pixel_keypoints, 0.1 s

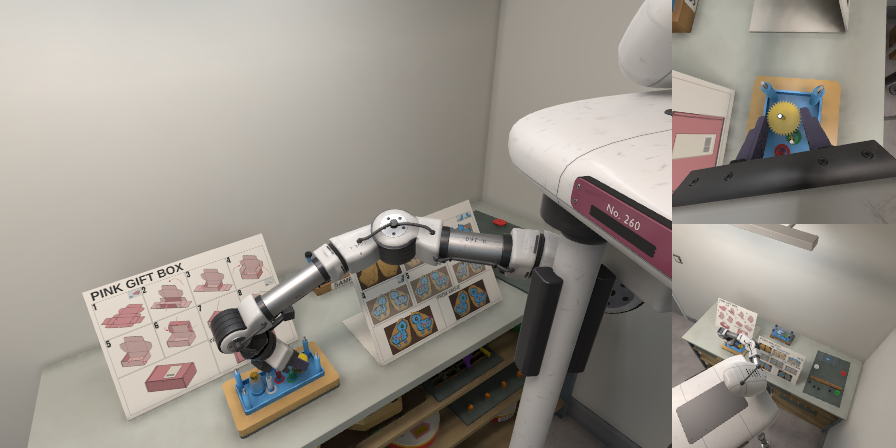R -95 314 864, 45 51 73, 74 25 -63, 45. Base. Camera 730, -9 -88 -46

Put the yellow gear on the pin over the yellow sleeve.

R428679501448690504469712499
